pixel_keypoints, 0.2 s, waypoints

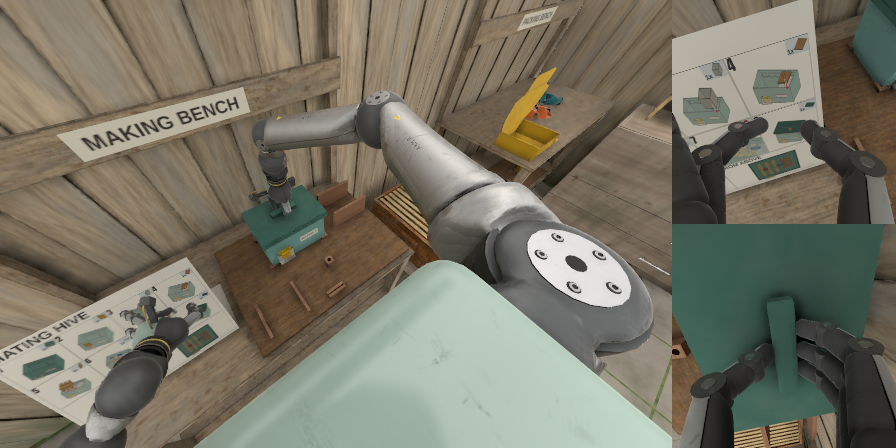R -192 -55 812, -8 52 85, -58 -72 38, 18, tips 0 -17 144, 23 19 146, 0 19 147, -23 19 147. L -397 217 564, -34 -15 93, 94 -13 32, 30, tips 0 25 145, 23 -101 130, 0 -23 146, -23 -101 131. Base. Head -36 52. Camera 808, 0 -61 -79

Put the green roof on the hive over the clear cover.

R442443501450483498443469503t500498500i500503500m500503500r500503500 L324671500356622502329630498t500500500i500498498m500500500r500498498 B500500500
